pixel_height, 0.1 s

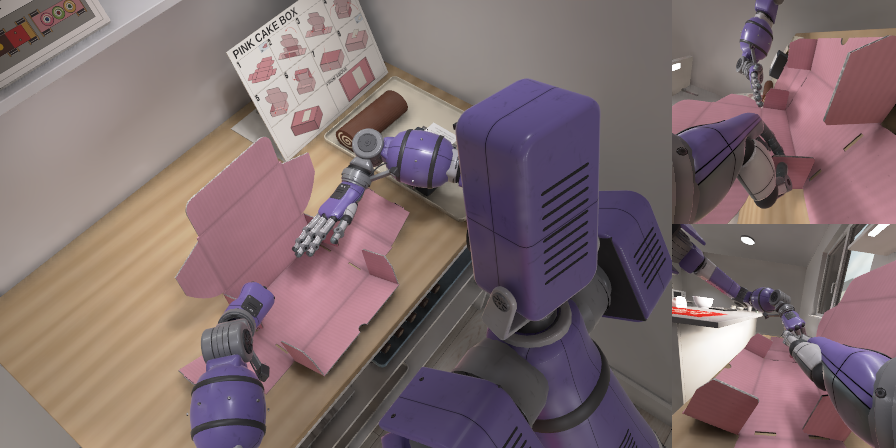R -8 1110 759, 5 81 -59, -75 -36 -56, 31, tips 56 104 74, 27 144 97, 4 155 100, -18 145 97. L -195 1121 621, -33 87 36, -53 15 -83, 0, tips 16 -38 105, 19 -52 109, 6 -46 62, -10 -43 56. Base. Camera 1178, -2 80 60, 100 2 0

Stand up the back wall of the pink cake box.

R343248066491499500499t500500500m500499501r500500500 L248313048499500499500t505486494i504515489m500500500r500501500 B500500500
